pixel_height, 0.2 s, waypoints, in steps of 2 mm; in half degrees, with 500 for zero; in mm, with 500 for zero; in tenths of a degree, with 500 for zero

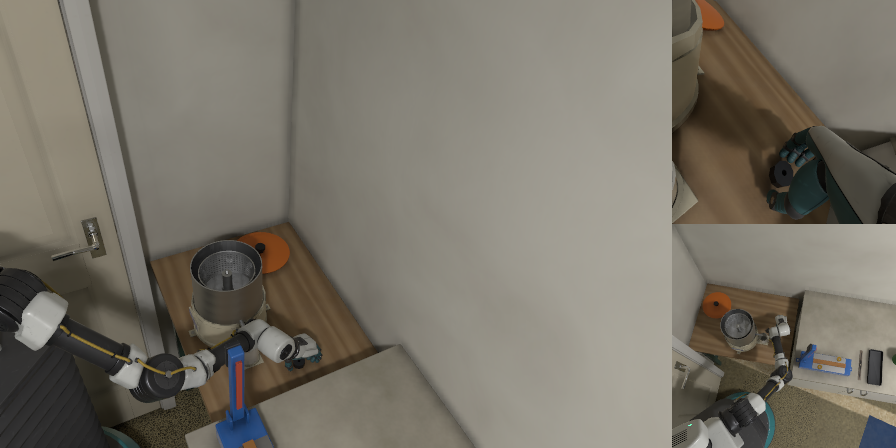R 2 1372 925, 0 100 0, 68 0 74, 48, tips 15 15 124, 21 79 126, 4 78 125, -12 79 122, -28 81 109. Base. Camera 1390, 5 67 74, 100 -8 0

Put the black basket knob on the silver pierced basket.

R298359010500500500483t500513500i500487499m500489500r500488500l501487500 B500500500
